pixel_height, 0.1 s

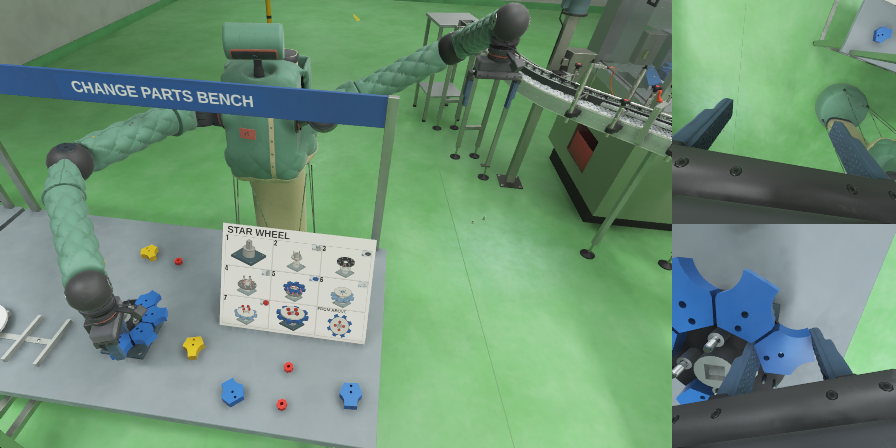R -512 883 536, 0 100 0, 24 0 -97, 57. L 442 456 1063, 0 100 0, -100 0 5, 110. Base. Camera 970, 2 66 75, 100 -3 0

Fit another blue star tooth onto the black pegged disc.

R121343086500500500513 L485101514 B500500500
